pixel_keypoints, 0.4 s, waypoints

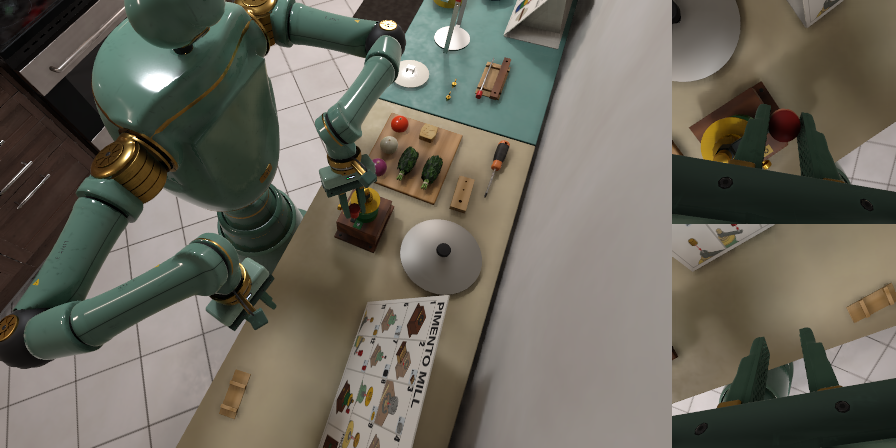R -140 171 707, 24 54 81, -56 76 -34, 30. L 42 -33 836, 18 72 67, -94 33 -10, 26. Base. Camera 940, -5 -43 -90

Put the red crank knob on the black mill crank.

R398592501 L510417515510485513524477512 B500500500
